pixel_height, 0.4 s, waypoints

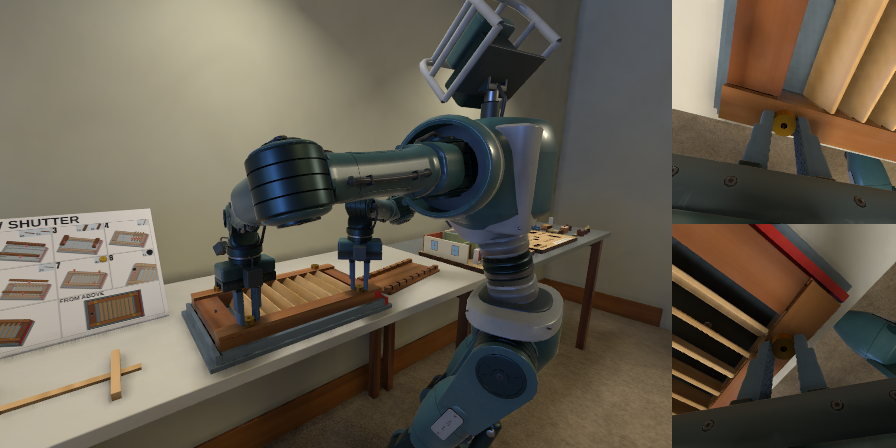R 62 310 776, 0 100 0, 100 0 -7, 22. L -182 310 601, 0 100 0, 78 0 63, 22. Base. Camera 388, 0 19 98, 100 0 0

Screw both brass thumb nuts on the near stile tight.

R358284076500444500515 L247315078500442500515 B500500500
